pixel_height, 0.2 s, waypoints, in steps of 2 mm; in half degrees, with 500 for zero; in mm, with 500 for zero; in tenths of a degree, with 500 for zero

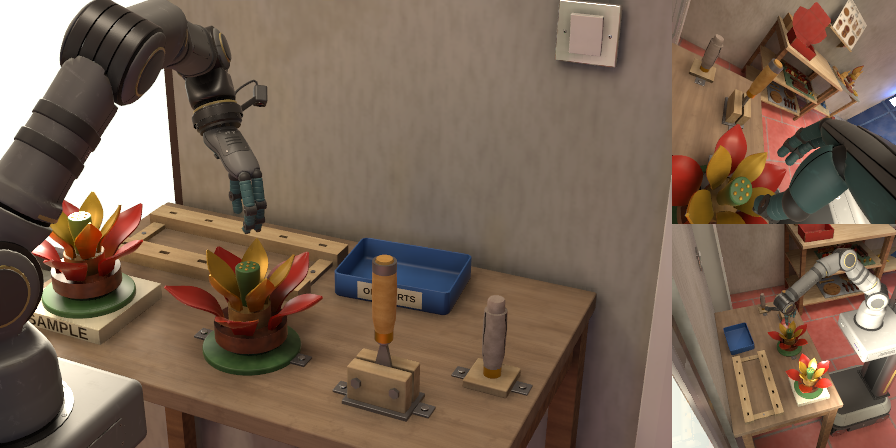R -125 586 1257, 0 100 0, 42 0 -91, 47, tips 13 9 104, 17 69 105, 3 69 105. Base. Camera 1592, -1 43 90, 100 1 0

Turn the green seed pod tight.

done
